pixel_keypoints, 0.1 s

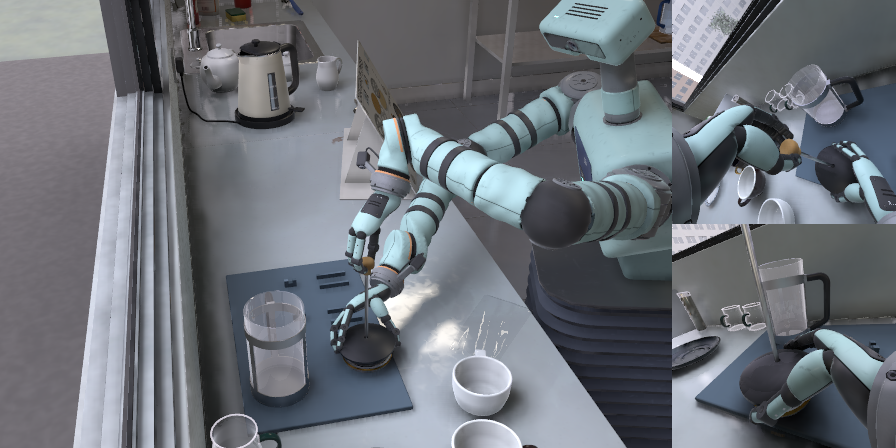R 54 209 1285, 11 90 -42, -98 4 -17, 81, tips 14 -13 101, 18 89 104, 4 91 105. L 48 59 1196, 2 85 52, 54 -45 71, 21, tips 13 -23 104, 20 -56 105, 5 -58 105. Base. Camera 889, -2 -85 -52

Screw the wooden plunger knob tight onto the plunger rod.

R522582500557676499504681500t499503501i498495501m501494501 L529457499535550492523558507t501490497i499504499m499506498 B500500500
